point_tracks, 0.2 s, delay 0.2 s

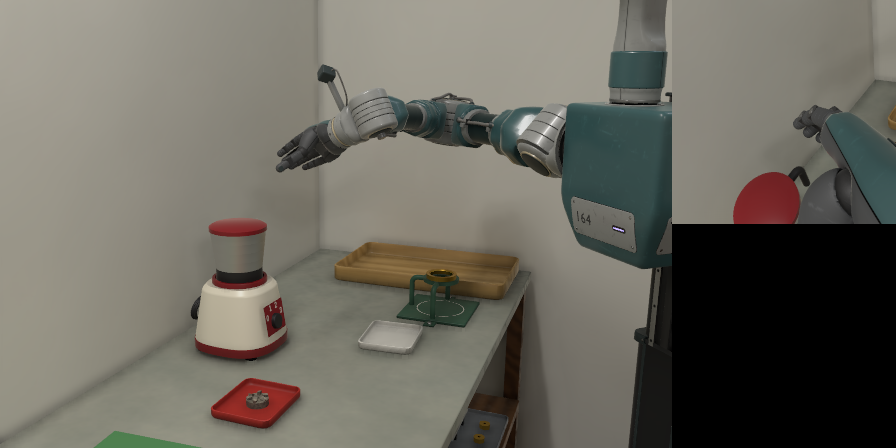R -108 -114 1349, -81 57 10, -4 -23 97, 96, tips 15 -28 113, 21 122 114, 4 122 115, -12 123 111, -29 119 90. Base. Camera 579, 0 -97 -23
0: (329.7, 125.0, 1.336)
1: (276.8, 167.2, 1.292)
2: (279.0, 157.9, 1.405)
3: (0.015, -0.028, 0.113)
4: (0.021, 0.122, 0.114)
5: (0.004, 0.122, 0.115)
6: (-0.012, 0.123, 0.111)
7: (-0.029, 0.119, 0.090)
base: (0.000, 0.000, 0.000)

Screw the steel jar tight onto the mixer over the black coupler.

done
